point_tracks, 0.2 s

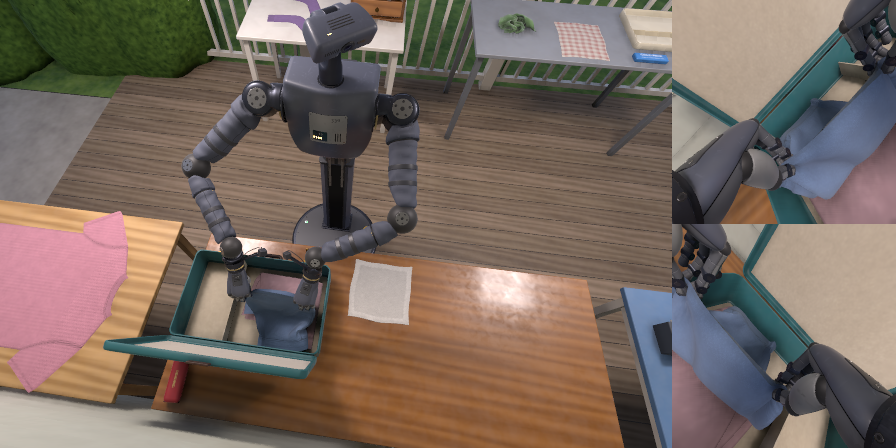R -327 262 1259, 0 47 88, 13 87 -47, 0, tips 16 35 125, 21 51 126, 2 47 125, -12 47 122, -28 49 110. L -121 285 1245, -1 48 88, 37 -82 44, 0, tips 16 -36 125, 22 -51 126, 6 -51 127, -13 -48 122, -28 -49 109. Base. Camera 1392, 0 -47 -88
0: (239.9, 282.6, 1.153)
1: (247.8, 290.1, 1.263)
2: (247.8, 295.3, 1.254)
3: (0.016, 0.035, 0.125)
4: (0.021, 0.051, 0.126)
5: (0.002, 0.047, 0.125)
6: (-0.012, 0.047, 0.122)
7: (-0.028, 0.049, 0.110)
10: (299.6, 290.2, 1.139)
11: (303.6, 297.4, 1.249)
12: (301.3, 302.4, 1.240)
13: (0.016, -0.036, 0.125)
14: (0.022, -0.051, 0.126)
15: (0.006, -0.051, 0.127)
16: (-0.013, -0.048, 0.122)
17: (-0.028, -0.049, 0.109)
base: (0.000, 0.000, 0.000)

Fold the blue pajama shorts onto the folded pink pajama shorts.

0: (239.7, 282.3, 1.155)
1: (247.7, 289.6, 1.266)
2: (247.7, 294.7, 1.257)
3: (0.020, 0.072, 0.106)
4: (0.018, 0.028, 0.114)
5: (0.005, 0.037, 0.119)
6: (-0.012, 0.048, 0.122)
10: (300.2, 289.9, 1.143)
11: (304.3, 296.8, 1.253)
12: (302.1, 301.8, 1.244)
13: (0.019, -0.074, 0.106)
14: (0.019, -0.029, 0.115)
15: (0.005, -0.037, 0.119)
17: (-0.027, -0.049, 0.109)
